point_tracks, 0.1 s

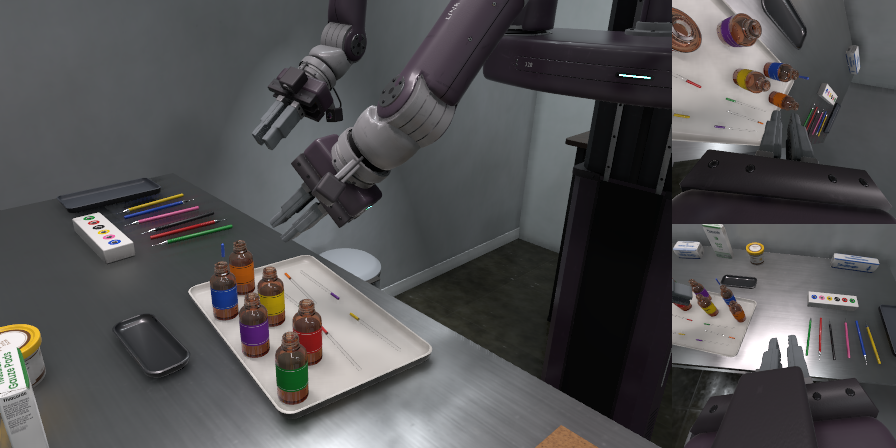R -114 -142 902, -57 78 -25, -77 -41 49, 14. L -61 1 697, -64 54 54, -60 -80 9, 13. Camera 1252, -1 -92 -40
0: (308.1, 83.6, 0.932)
1: (272.5, 139.5, 0.893)
2: (257.9, 132.7, 0.910)
10: (349.5, 167.0, 0.632)
11: (279.5, 213.4, 0.698)
12: (294.8, 234.0, 0.696)

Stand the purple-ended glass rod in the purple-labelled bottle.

0: (308.5, 83.4, 0.931)
1: (272.3, 138.2, 0.890)
2: (259.0, 133.5, 0.911)
10: (351.8, 166.2, 0.630)
11: (283.5, 213.2, 0.699)
12: (301.0, 232.1, 0.700)
